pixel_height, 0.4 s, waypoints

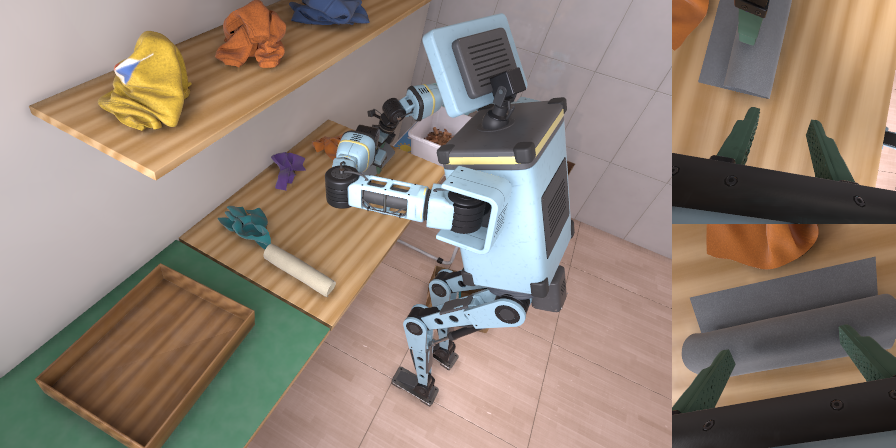R 269 1072 1542, -18 98 11, 51 0 86, 109. L 239 1028 1374, 24 89 40, 86 0 -51, 50. Base. Camera 1149, 7 69 72, 99 -10 0

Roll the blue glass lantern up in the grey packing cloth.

R381156065 L371166121 B500500500
